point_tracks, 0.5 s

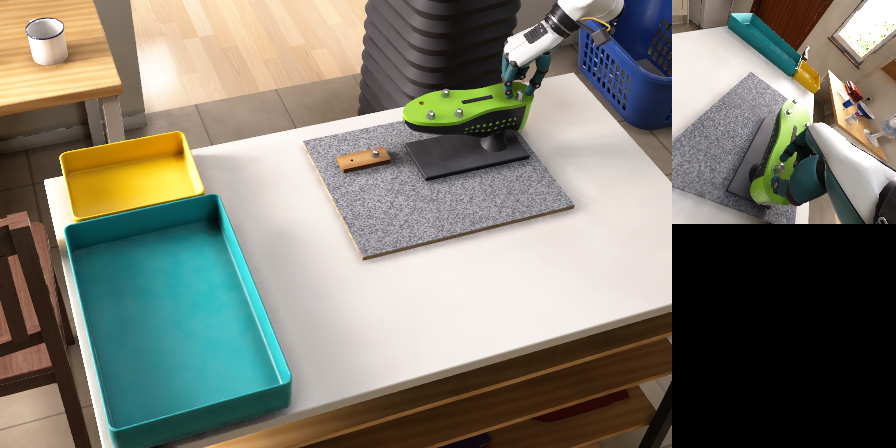R 353 -255 1799, -4 70 71, -97 15 -20, 12, tips 14 28 124, 15 66 126, 7 43 70, -10 41 63, -21 39 57. Base. Camera 2097, 4 -70 -71
0: (530.8, 37.6, 1.713)
1: (526.7, 89.1, 1.802)
2: (511.2, 91.1, 1.795)
3: (0.014, 0.028, 0.124)
4: (0.015, 0.066, 0.126)
5: (0.007, 0.043, 0.070)
6: (-0.010, 0.041, 0.063)
7: (-0.021, 0.039, 0.057)
base: (0.000, 0.000, 0.000)

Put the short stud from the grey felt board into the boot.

0: (528.5, 27.2, 1.696)
1: (524.3, 79.4, 1.785)
2: (508.9, 81.9, 1.778)
3: (0.014, 0.027, 0.124)
5: (0.006, 0.043, 0.074)
6: (-0.010, 0.041, 0.066)
7: (-0.021, 0.039, 0.058)
